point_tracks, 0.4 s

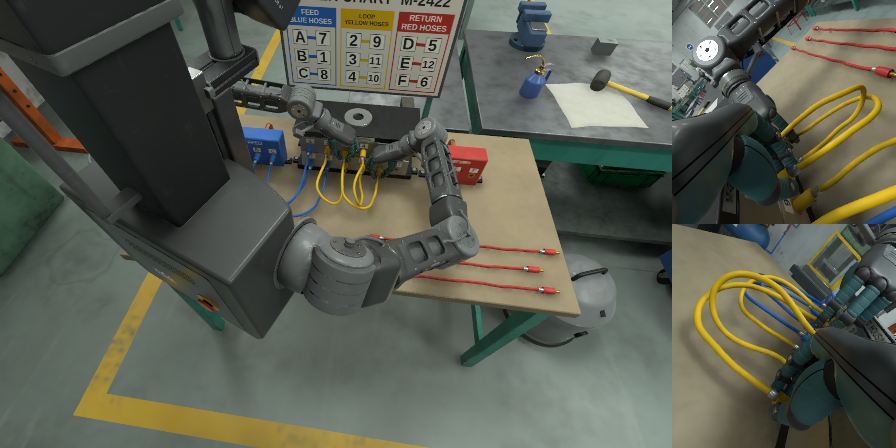R 139 -165 1074, -13 47 87, -99 -14 -7, 11, tips 15 31 125, 24 56 125, 6 57 125, -10 43 56. L 28 -214 1030, 12 49 87, -97 -12 20, 11, tips 15 -31 125, 24 -56 126, 6 -58 126, -10 -43 56. Base. Camera 1652, 0 -58 -82
0: (386.7, 149.1, 0.969)
1: (381.5, 174.0, 1.075)
2: (372.4, 172.6, 1.073)
3: (0.015, 0.031, 0.125)
4: (0.024, 0.056, 0.125)
5: (0.006, 0.057, 0.125)
6: (-0.010, 0.043, 0.056)
10: (339.8, 127.8, 0.926)
11: (338.9, 155.4, 1.033)
12: (348.5, 156.1, 1.027)
13: (0.015, -0.031, 0.125)
14: (0.024, -0.056, 0.126)
15: (0.006, -0.058, 0.126)
16: (-0.010, -0.043, 0.056)
base: (0.000, 0.000, 0.000)

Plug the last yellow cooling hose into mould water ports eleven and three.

0: (387.1, 149.6, 0.968)
1: (380.6, 171.2, 1.079)
2: (374.7, 170.3, 1.077)
3: (0.016, 0.048, 0.119)
4: (0.022, 0.048, 0.122)
5: (0.005, 0.050, 0.122)
10: (339.6, 128.3, 0.925)
11: (340.7, 152.8, 1.036)
12: (346.8, 153.3, 1.033)
13: (0.017, -0.049, 0.119)
14: (0.022, -0.049, 0.123)
15: (0.006, -0.051, 0.123)
